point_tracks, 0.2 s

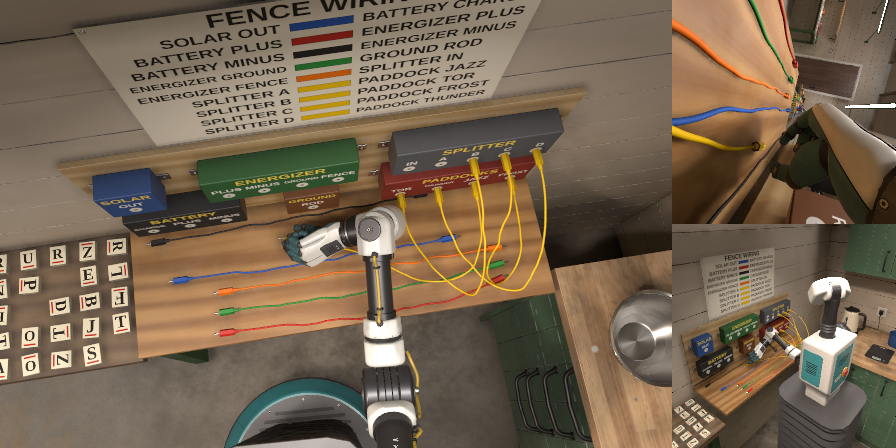R -92 27 1290, -68 -32 66, -59 78 -23, 14, tips 15 27 124, 15 67 125, 6 43 74, -10 41 66, -21 39 59. Base. Camera 1293, 0 -27 -96
0: (329.9, 255.6, 1.211)
1: (296.5, 229.5, 1.294)
2: (287.0, 241.8, 1.286)
3: (0.015, 0.027, 0.124)
4: (0.015, 0.067, 0.125)
5: (0.006, 0.043, 0.074)
6: (-0.010, 0.041, 0.066)
7: (-0.021, 0.039, 0.059)
base: (0.000, 0.000, 0.000)

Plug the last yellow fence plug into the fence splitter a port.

0: (330.8, 255.1, 1.212)
1: (297.4, 229.2, 1.295)
2: (288.0, 241.4, 1.287)
5: (0.006, 0.043, 0.073)
